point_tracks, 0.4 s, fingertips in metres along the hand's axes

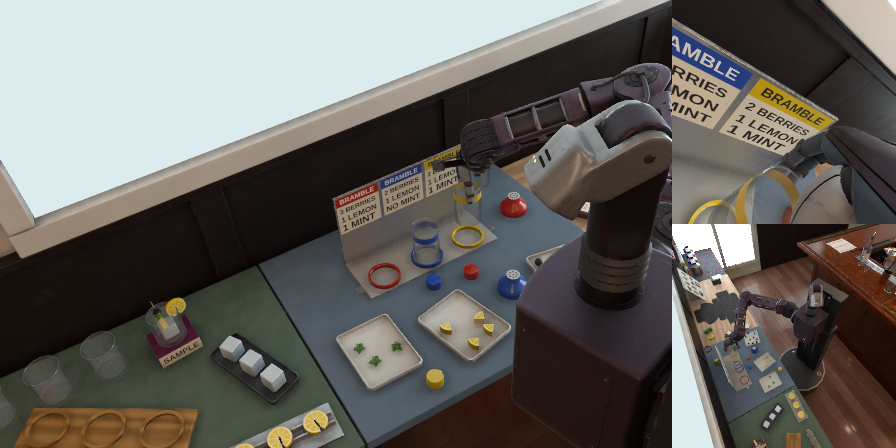R 266 -73 1306, 15 75 64, -1 -65 76, 49, tips 12 6 105, 20 68 106, 5 68 105, -8 35 47, -18 35 43. Base. Camera 966, -14 -75 -64
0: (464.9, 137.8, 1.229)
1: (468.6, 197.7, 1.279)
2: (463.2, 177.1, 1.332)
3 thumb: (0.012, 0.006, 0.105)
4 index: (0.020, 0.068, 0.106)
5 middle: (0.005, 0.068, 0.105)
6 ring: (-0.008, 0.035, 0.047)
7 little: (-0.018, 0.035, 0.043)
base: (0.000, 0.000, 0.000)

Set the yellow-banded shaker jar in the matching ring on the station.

0: (464.9, 153.9, 1.252)
1: (467.7, 209.7, 1.309)
2: (464.3, 193.3, 1.350)
3 thumb: (0.013, 0.025, 0.103)
4 index: (0.019, 0.059, 0.105)
5 middle: (0.005, 0.058, 0.103)
6 ring: (-0.008, 0.036, 0.046)
